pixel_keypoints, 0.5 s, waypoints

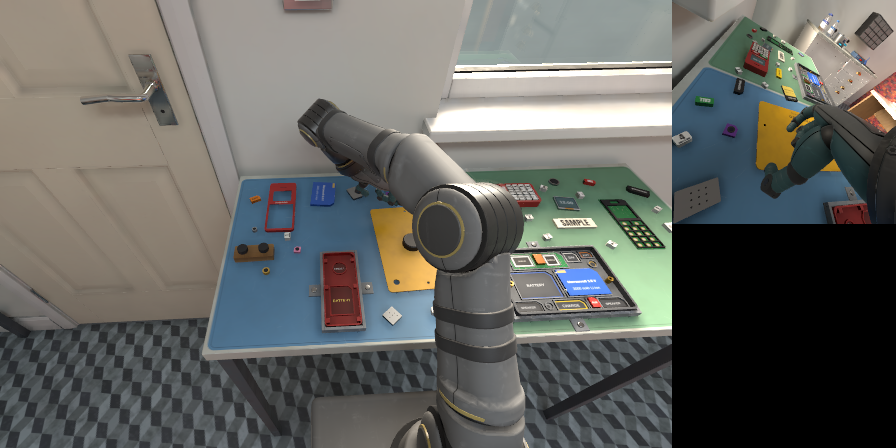R 94 -50 689, 9 51 85, 91 31 -28, 35, tips 13 7 93, 13 72 94, 6 37 62. Base. Head -3 48. Camera 1326, 0 -67 -74

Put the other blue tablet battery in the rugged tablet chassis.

R484393570473440559500442578t500500500i500499500m500500500 E499500
